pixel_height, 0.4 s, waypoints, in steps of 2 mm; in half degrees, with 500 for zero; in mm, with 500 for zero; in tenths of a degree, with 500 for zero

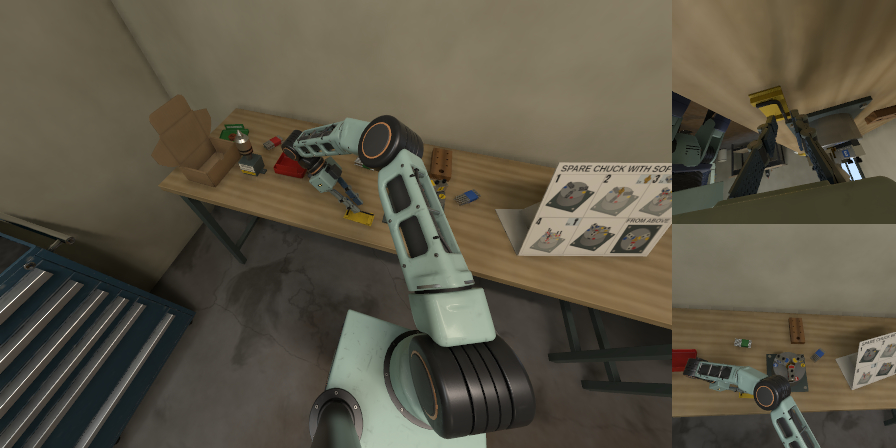R 69 628 495, 67 70 -24, 36 -2 93, 26. Base. Camera 1517, 0 84 55, 100 0 0

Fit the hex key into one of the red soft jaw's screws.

R359208436500500500500 B500500500
